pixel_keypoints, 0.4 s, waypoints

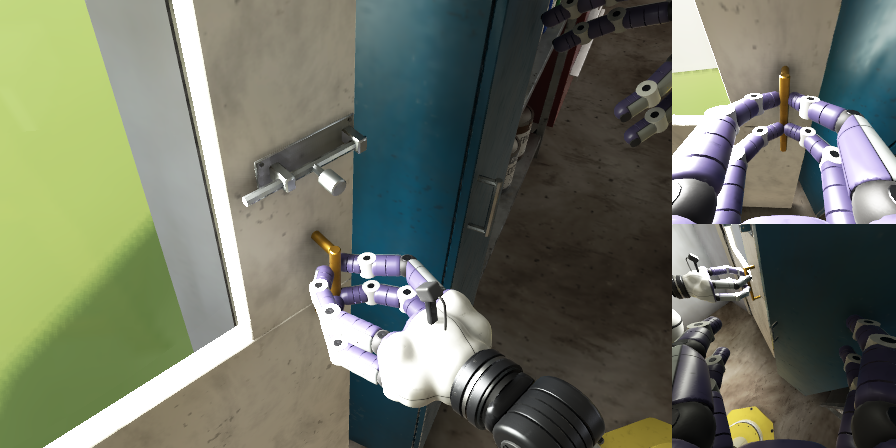R 382 -226 938, -82 49 30, -20 -73 65, 202, tips 29 -117 235, 29 116 235, -29 116 235, -29 -116 235. L 7 88 889, -63 -38 68, 76 -47 44, 8, tips 30 17 233, 29 -16 234, -29 -11 232, -29 12 232. Camera 1745, -1 -69 -72

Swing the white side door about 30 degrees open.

R835199499794340500724211500 L599701470533628461523641463t500473486i500546471m500532483r500474488
